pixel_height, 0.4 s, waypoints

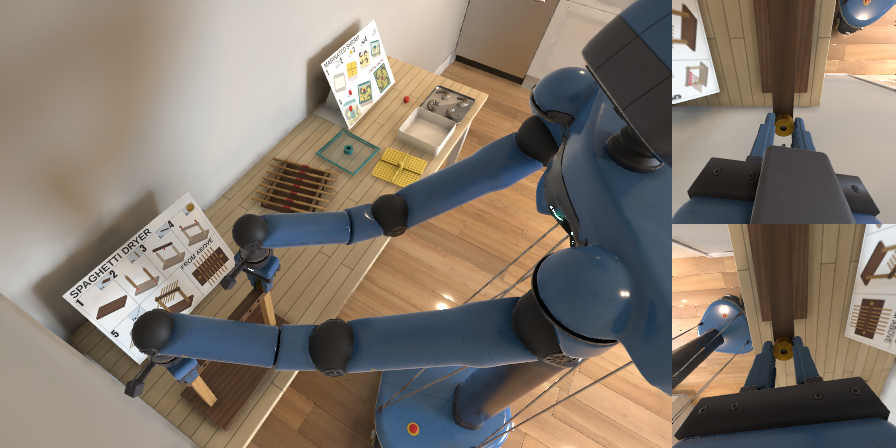R -152 946 504, 0 100 0, -90 0 44, 27. L -294 945 286, 0 100 0, 72 0 -69, 27. Base. Camera 1234, 3 81 59, 100 -4 0

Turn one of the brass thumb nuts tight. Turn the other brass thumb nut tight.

R261282288500544500511 L185370288500544500515 B500500500
